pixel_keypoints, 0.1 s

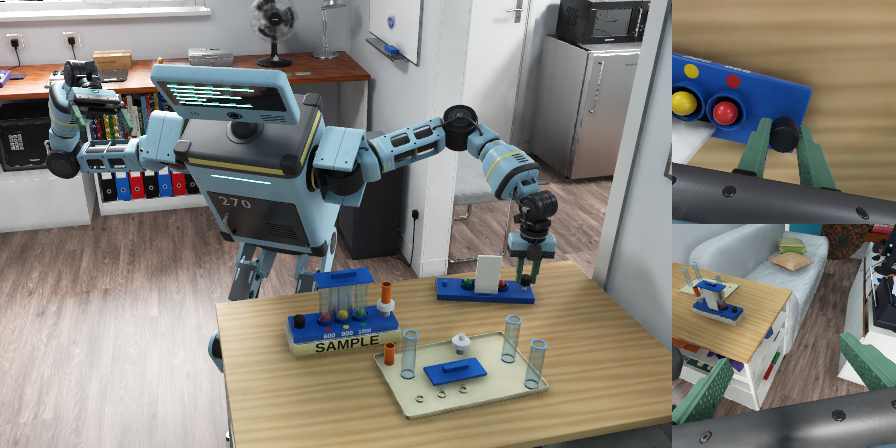R -571 -242 1676, 48 73 -48, -74 5 -67, 110. L 494 140 1757, -2 89 46, 100 4 -4, 27. Base. Camera 975, 1 -89 -46

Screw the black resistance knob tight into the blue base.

R256308500 L693525503694585503679584503 B500500500
